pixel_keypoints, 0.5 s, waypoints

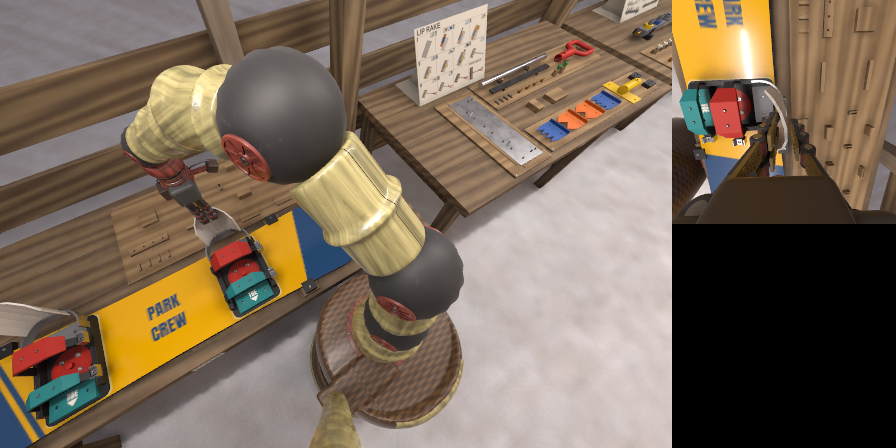R -365 -31 757, -4 43 90, -52 -78 35, 18. Base. Camera 865, 0 -48 -88

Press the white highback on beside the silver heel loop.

R342433437370489435359456456
